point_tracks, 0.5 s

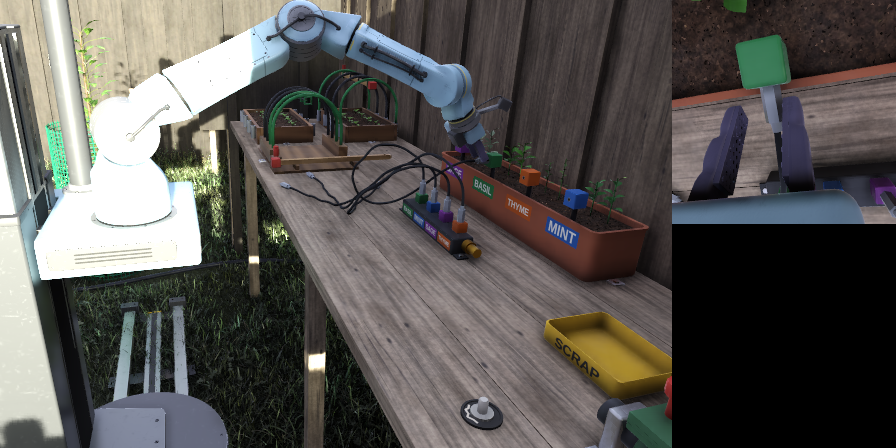R 333 -156 1209, 52 70 49, 30 38 -87, 28. Base. Camera 448, 3 -93 -37
0: (459.8, 112.3, 1.150)
1: (475.2, 151.8, 1.230)
2: (486.8, 157.5, 1.188)
base: (0.000, 0.000, 0.000)

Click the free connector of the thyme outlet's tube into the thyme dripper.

0: (425.4, 72.8, 1.136)
1: (438.3, 117.1, 1.219)
2: (451.2, 120.7, 1.179)
